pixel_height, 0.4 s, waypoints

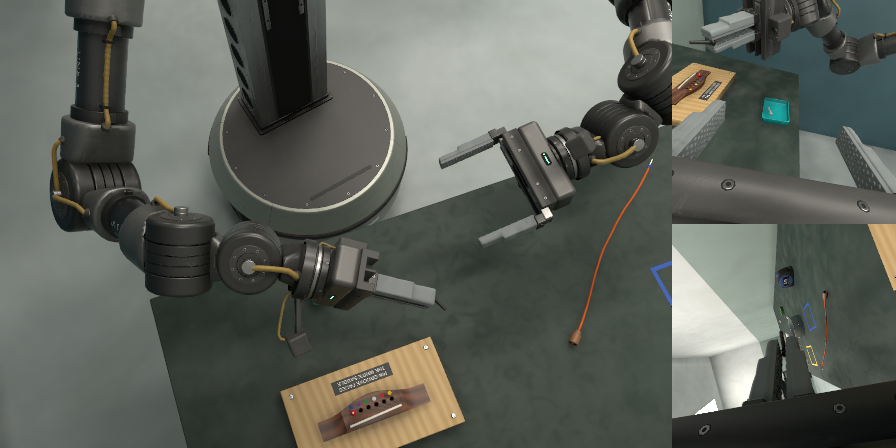R 104 707 175, 96 23 -17, -22 97 3, 6. L 175 734 313, -91 21 -35, -36 0 93, 110. Camera 868, 0 94 35, 100 0 0

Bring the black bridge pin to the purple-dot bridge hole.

R416329145555567486494 L467198134
